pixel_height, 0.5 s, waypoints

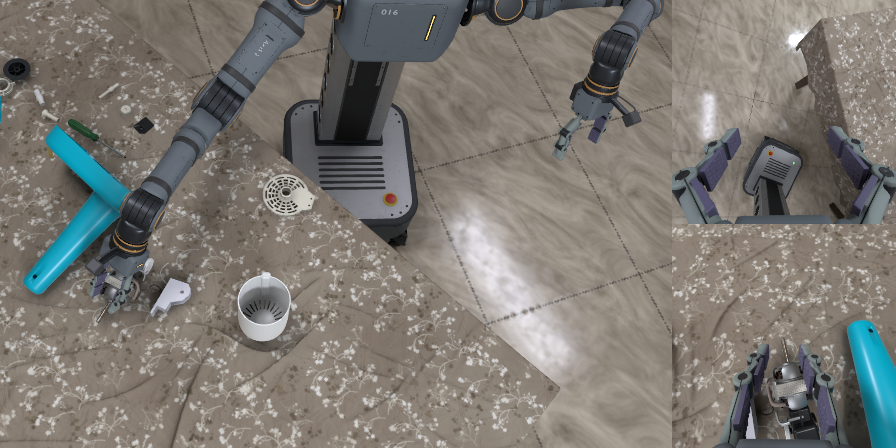R -294 1445 486, -36 81 -45, -78 0 62, 40. L 646 1272 785, 0 92 -39, -81 -23 -53, 106. Camera 1549, 10 90 42, 99 -11 0

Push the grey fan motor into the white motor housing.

R103299094501501500500 L575148276
